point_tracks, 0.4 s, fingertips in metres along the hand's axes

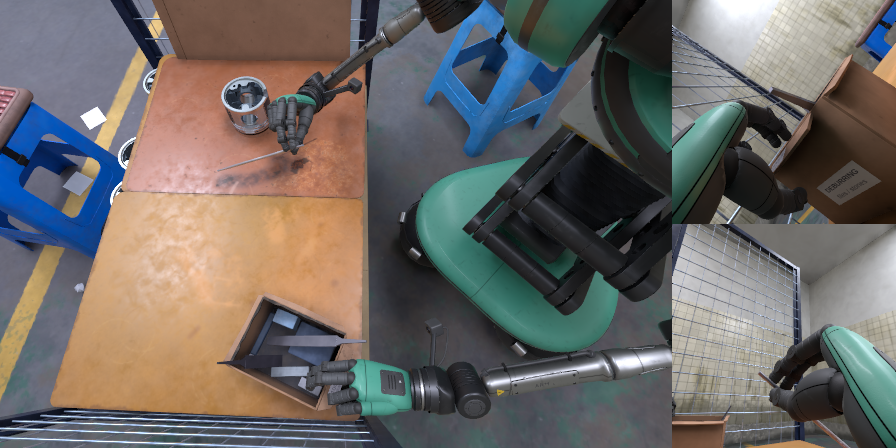R -86 -154 658, -8 97 -23, -44 -24 -87, 1, tips 15 38 125, 24 55 126, 6 53 126, -10 43 56, -22 42 50. L -13 272 569, -76 42 50, 66 51 56, 54, tips 15 -13 124, 24 -81 126, 7 -81 126, -10 -40 66, -21 -39 59. Camera 1092, -1 -37 -93
0: (297.2, 89.8, 0.685)
1: (293.8, 146.4, 0.667)
2: (287.8, 141.7, 0.649)
3 thumb: (0.015, 0.038, 0.125)
4 index: (0.024, 0.055, 0.126)
5 middle: (0.006, 0.053, 0.126)
6 ring: (-0.010, 0.043, 0.056)
7 little: (-0.022, 0.042, 0.050)
10: (386.2, 370.0, 0.509)
11: (341.1, 389.5, 0.590)
12: (311.8, 379.1, 0.548)
13 thumb: (0.015, -0.013, 0.124)
14 index: (0.024, -0.081, 0.126)
15 middle: (0.007, -0.081, 0.126)
16 ring: (-0.010, -0.040, 0.066)
17 little: (-0.021, -0.039, 0.059)

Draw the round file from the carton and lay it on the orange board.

0: (295.6, 86.9, 0.731)
1: (289.8, 140.7, 0.719)
2: (284.5, 136.6, 0.701)
3 thumb: (0.014, 0.049, 0.121)
4 index: (0.022, 0.048, 0.123)
5 middle: (0.006, 0.049, 0.123)
10: (399.8, 366.6, 0.496)
11: (351.8, 387.1, 0.577)
12: (322.6, 376.2, 0.536)
15 middle: (0.007, -0.082, 0.125)
16 ring: (-0.010, -0.040, 0.065)
